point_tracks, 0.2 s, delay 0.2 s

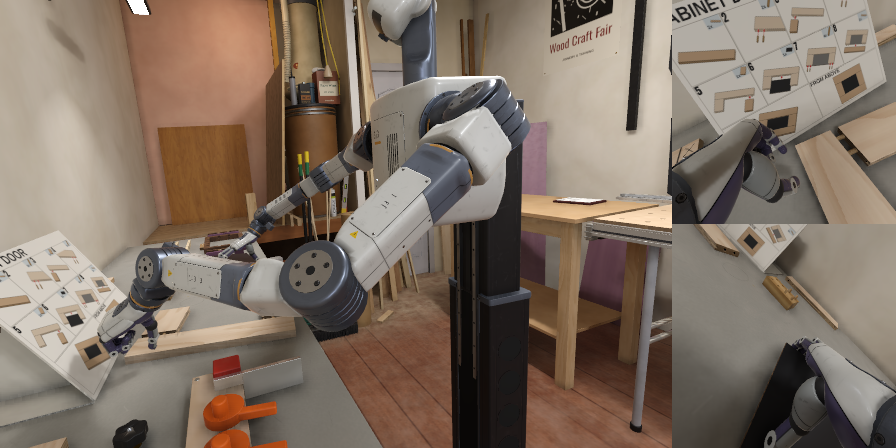R -374 170 1344, -2 99 13, -85 5 -53, 96, tips 16 -36 106, 21 128 108, 4 129 110, -12 128 107, -29 120 89. L -404 248 691, 1 86 50, 98 -11 17, 23, tips 16 -20 125, 15 -73 126, 6 -43 74, -10 -41 66, -22 -39 60. Base. Camera 386, -8 -98 -18
0: (240.0, 236.2, 1.329)
1: (254.7, 264.6, 1.375)
2: (225.4, 267.9, 1.314)
3: (0.016, -0.036, 0.106)
4: (0.021, 0.128, 0.108)
5: (0.004, 0.129, 0.110)
6: (-0.012, 0.128, 0.107)
7: (-0.029, 0.120, 0.089)
10: (116.4, 300.7, 0.631)
11: (147.4, 343.2, 0.695)
12: (124.5, 346.8, 0.688)
13: (0.016, -0.020, 0.125)
14: (0.015, -0.073, 0.126)
15: (0.006, -0.043, 0.074)
16: (-0.010, -0.041, 0.066)
17: (-0.022, -0.039, 0.060)
base: (0.000, 0.000, 0.000)

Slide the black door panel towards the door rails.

0: (241.7, 236.9, 1.322)
1: (256.3, 265.5, 1.367)
2: (226.9, 268.7, 1.306)
3: (0.015, -0.032, 0.110)
4: (0.021, 0.125, 0.110)
5: (0.004, 0.127, 0.111)
6: (-0.012, 0.127, 0.108)
7: (-0.029, 0.121, 0.089)
10: (116.4, 300.7, 0.631)
11: (147.5, 343.2, 0.695)
12: (124.3, 346.8, 0.688)
13: (0.015, -0.020, 0.125)
16: (-0.010, -0.041, 0.065)
17: (-0.021, -0.039, 0.059)
